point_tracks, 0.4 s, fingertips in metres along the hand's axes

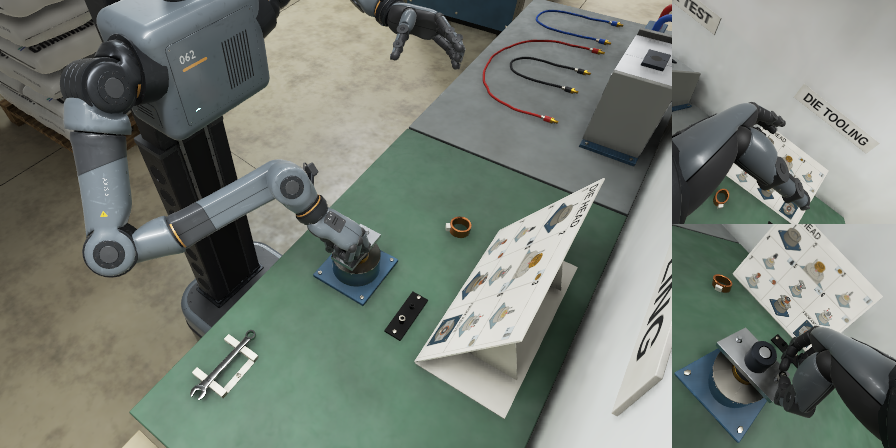R 21 66 1014, 4 66 75, 93 26 -27, 1, tips 17 33 108, 25 56 109, 6 45 65, -13 42 58. L 171 -323 900, 1 90 -43, -100 3 5, 96, tips 17 13 122, 29 -106 123, 6 -107 125, -18 -107 121. Base. Camera 918, -3 -65 -76
0: (343.7, 216.3, 0.924)
1: (340.5, 252.6, 1.017)
2: (349.7, 255.3, 1.011)
3 thumb: (0.017, 0.033, 0.108)
4 index: (0.025, 0.056, 0.109)
5 middle: (0.006, 0.045, 0.065)
6 ring: (-0.013, 0.042, 0.058)
10: (420.6, 6.3, 0.951)
11: (395.0, 53.0, 0.903)
12: (457.0, 49.9, 0.897)
13 thumb: (0.017, 0.013, 0.122)
14 index: (0.029, -0.106, 0.123)
15 middle: (0.006, -0.107, 0.125)
16 ring: (-0.018, -0.107, 0.121)
base: (0.000, 0.000, 0.000)

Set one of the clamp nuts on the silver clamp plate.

0: (343.2, 218.8, 0.930)
1: (340.3, 254.7, 1.023)
2: (349.1, 257.3, 1.018)
3 thumb: (0.017, 0.037, 0.106)
4 index: (0.025, 0.053, 0.107)
6 ring: (-0.013, 0.041, 0.059)
10: (420.6, 6.3, 0.951)
11: (394.9, 52.9, 0.903)
12: (456.9, 49.8, 0.897)
